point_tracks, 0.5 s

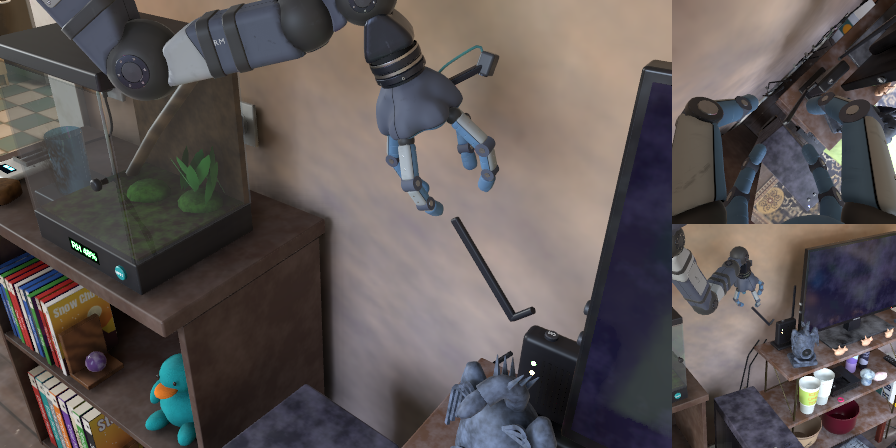R 142 -51 821, 44 79 43, -54 61 -58, 78, tips 0 -50 147, 45 0 146, 0 45 146, -45 0 146. Base. Camera 662, -2 -86 -51
0: (412.0, 96.9, 0.770)
1: (467.2, 159.5, 0.849)
2: (432.0, 205.8, 0.792)
3: (0.000, -0.050, 0.147)
4: (0.045, 0.000, 0.146)
5: (0.000, 0.045, 0.146)
6: (-0.045, 0.000, 0.146)
base: (0.000, 0.000, 0.000)

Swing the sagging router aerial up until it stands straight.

0: (411.4, 99.0, 0.774)
1: (467.4, 159.8, 0.854)
2: (431.6, 207.9, 0.795)
3: (0.000, -0.048, 0.146)
4: (0.048, 0.000, 0.146)
5: (0.000, 0.048, 0.146)
6: (-0.048, 0.000, 0.146)
